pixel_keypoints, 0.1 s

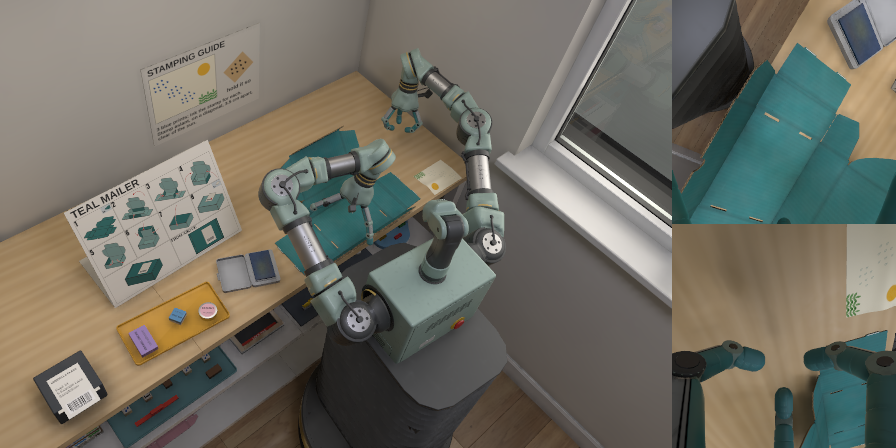R 208 -316 2032, -12 72 68, -3 69 -73, 40, tips 0 -28 133, 25 14 133, -24 14 133. L 17 -14 1750, -38 68 62, -88 -8 -46, 142, tips 0 108 127, 93 -54 130, -95 -55 129. Base. Camera 2360, 11 -60 -79

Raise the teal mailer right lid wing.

R568309500t500500500i500500500m500500500 L522446500479488500529495500t500500500i502499498m499500499 B506522459
